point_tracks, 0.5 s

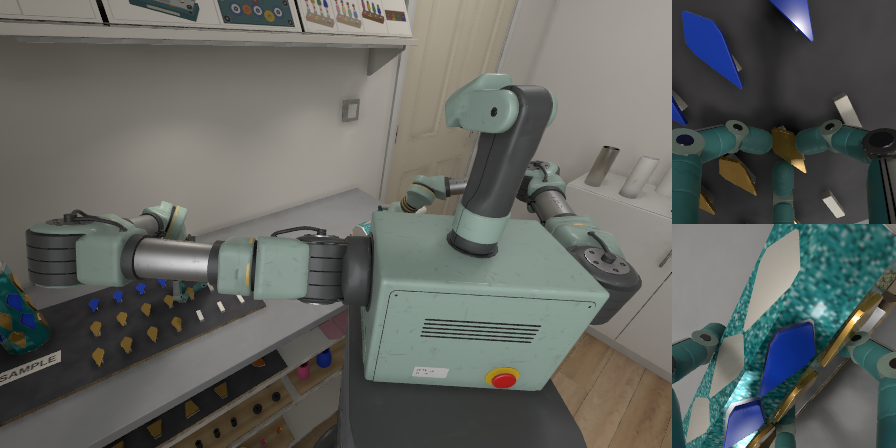R 177 22 1088, -34 51 79, 51 81 -30, 83, tips 0 -59 147, 39 24 146, -37 23 147. L -409 191 855, -5 84 54, 83 -26 49, 22, tips 0 19 133, 16 -10 133, -16 -10 133. Base. Camera 659, 5 -84 -54
0: (402.3, 210.9, 0.993)
1: (377.0, 217.6, 1.103)
2: (393.2, 241.2, 1.072)
3: (0.000, -0.059, 0.147)
4: (0.039, 0.024, 0.146)
5: (-0.037, 0.023, 0.147)
10: (178.6, 257.8, 0.790)
11: (196.1, 288.7, 0.865)
12: (180.1, 294.3, 0.845)
13: (0.000, 0.019, 0.133)
14: (0.016, -0.010, 0.133)
15: (-0.016, -0.010, 0.133)
base: (0.000, 0.000, 0.000)

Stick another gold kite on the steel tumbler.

0: (405.5, 219.2, 0.992)
1: (378.6, 220.0, 1.097)
2: (389.8, 242.1, 1.085)
3: (0.000, -0.046, 0.147)
4: (0.034, 0.013, 0.145)
5: (-0.032, 0.013, 0.145)
10: (179.0, 257.9, 0.791)
11: (193.2, 289.9, 0.861)
12: (183.8, 293.2, 0.849)
13: (0.000, 0.014, 0.130)
14: (0.007, -0.004, 0.128)
15: (-0.008, -0.005, 0.128)
